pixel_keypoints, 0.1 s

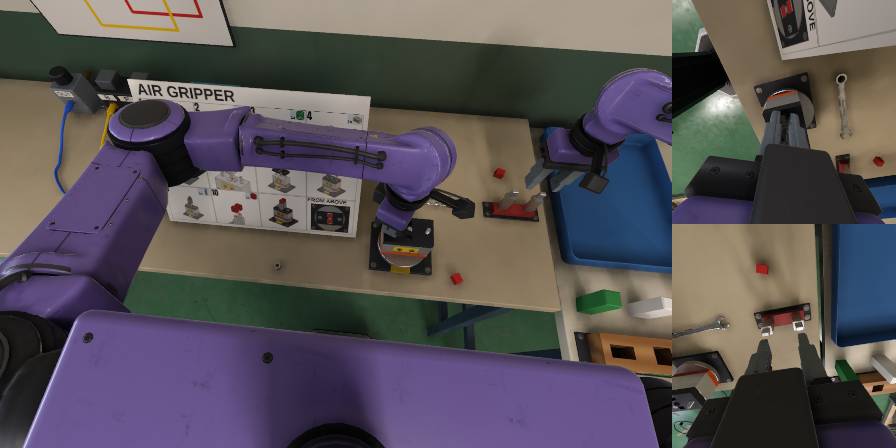R 403 -82 637, 0 41 91, 99 9 -4, 38. L 107 3 613, 0 40 92, 52 -78 34, 12. Base. Head 6 66. Camera 679, 0 -41 -91

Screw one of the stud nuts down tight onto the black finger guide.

R748377500 L568455500562489502550514497 B500500500
